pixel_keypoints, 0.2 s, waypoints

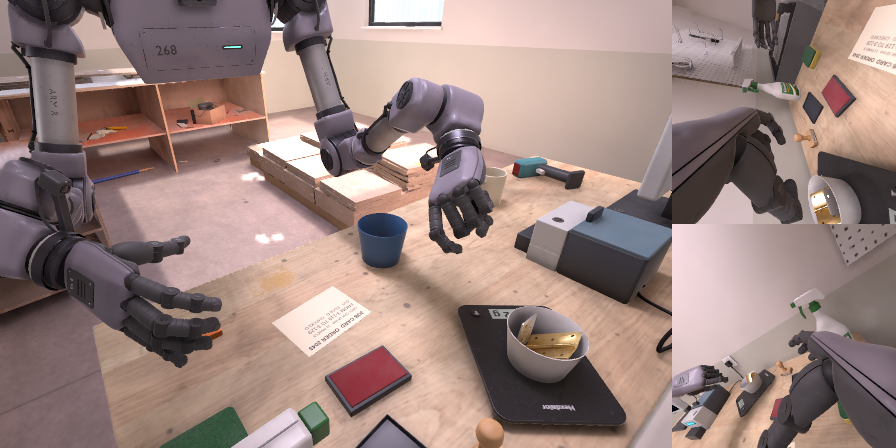R -155 58 430, 83 3 55, 49 42 -76, 96, tips 15 -34 109, 28 127 110, 5 128 111, -18 127 108, -44 120 88. L 200 29 527, 44 89 -5, 68 -30 67, 31, tips 15 -14 110, 24 -78 111, 5 -44 74, -11 -40 66, -27 -37 60. Base. Camera 1370, -2 -87 -49

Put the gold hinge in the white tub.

R245579500359537500380615500t500500501i500499500m500500500r500500500l500501500 L592413506637513509620532504t500500500i500500500m500500499r500500500l500500499 B500500500
